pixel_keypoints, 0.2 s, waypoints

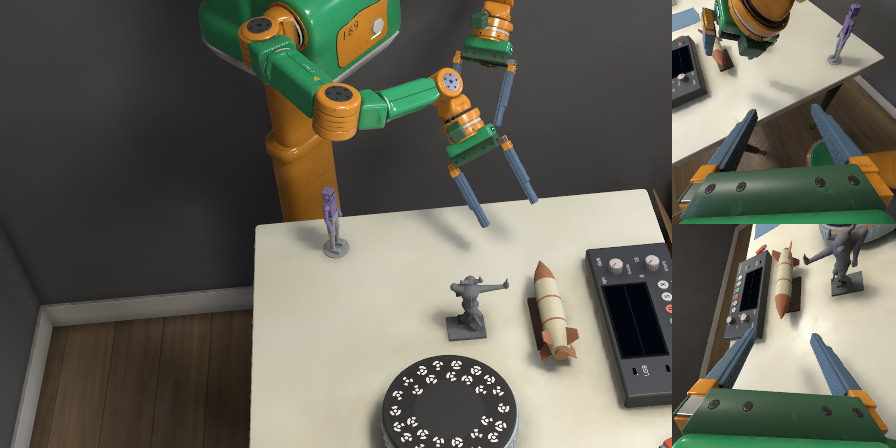R 284 -26 1691, 48 88 2, -81 43 41, 80. L 244 -193 1817, -22 98 0, -92 -21 32, 80. Camera 1353, -10 -68 -72

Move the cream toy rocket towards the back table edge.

R636399496695475495650511494 L650240500608330500662345500
